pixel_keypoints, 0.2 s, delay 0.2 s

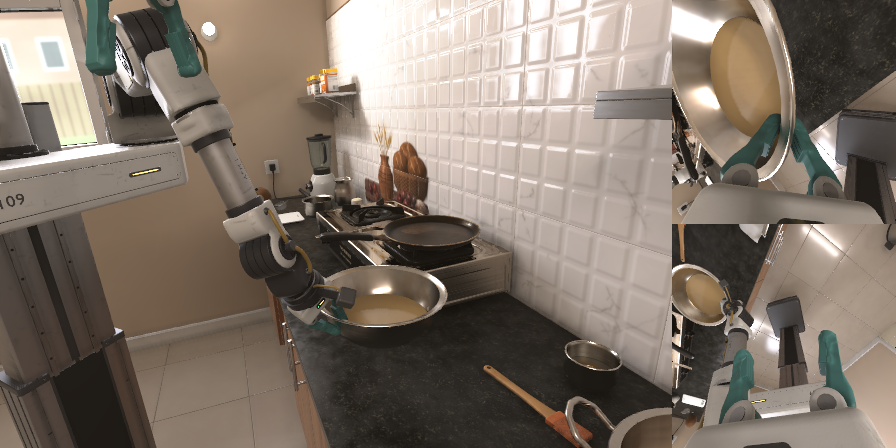R -165 -144 339, 8 95 30, -47 30 -83, 72. L 1 169 655, 50 66 56, -61 73 -31, 4. Camera 543, -8 -95 -30

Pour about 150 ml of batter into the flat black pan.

R279087501353260501262252501 L451492548489564541496552536
